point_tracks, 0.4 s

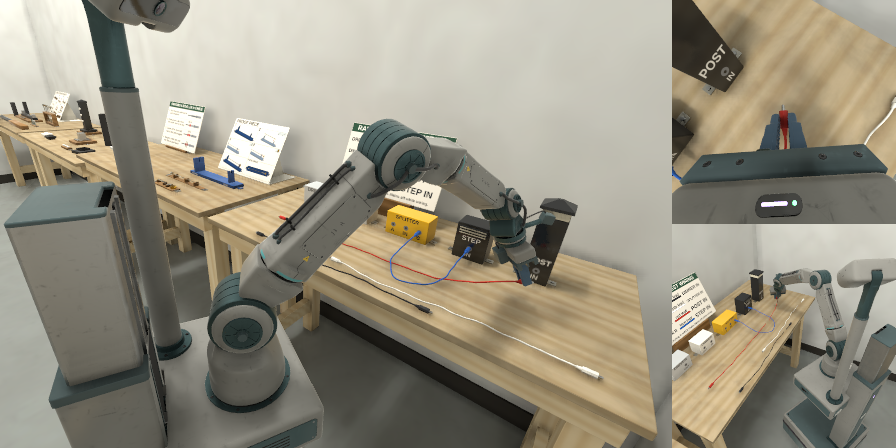R 473 137 836, 45 81 37, 2 40 -92, 11. Base. Camera 519, 5 -91 -41
0: (510.7, 239.5, 0.792)
1: (519.7, 274.0, 0.850)
2: (526.4, 280.9, 0.821)
base: (0.000, 0.000, 0.000)

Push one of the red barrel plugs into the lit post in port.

0: (520.0, 237.6, 0.791)
1: (523.7, 269.6, 0.860)
2: (530.1, 273.7, 0.843)
